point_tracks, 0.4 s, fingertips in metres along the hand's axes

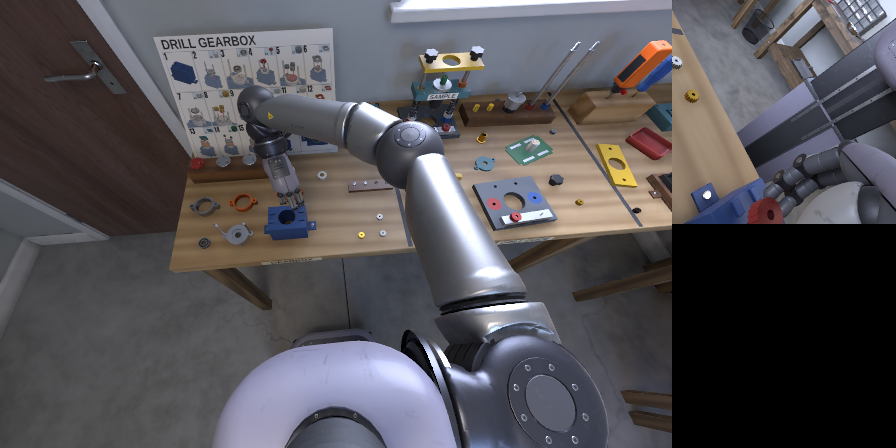R -96 -57 597, 0 45 90, 36 83 -41, 17, tips 13 24 105, 21 54 105, 5 53 105, -8 36 50. Base. Head -6 63. Camera 614, 0 -45 -89
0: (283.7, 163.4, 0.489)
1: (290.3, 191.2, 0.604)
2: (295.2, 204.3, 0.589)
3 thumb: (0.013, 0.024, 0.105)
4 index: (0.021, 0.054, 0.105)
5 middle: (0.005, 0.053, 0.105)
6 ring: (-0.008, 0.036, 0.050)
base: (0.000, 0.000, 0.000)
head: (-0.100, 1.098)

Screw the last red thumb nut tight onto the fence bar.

0: (312.7, 167.3, 0.493)
1: (312.5, 199.0, 0.602)
2: (321.0, 203.1, 0.597)
3 thumb: (0.013, 0.029, 0.103)
4 index: (0.020, 0.051, 0.104)
5 middle: (0.005, 0.051, 0.104)
6 ring: (-0.008, 0.035, 0.050)
head: (-0.099, 1.096)
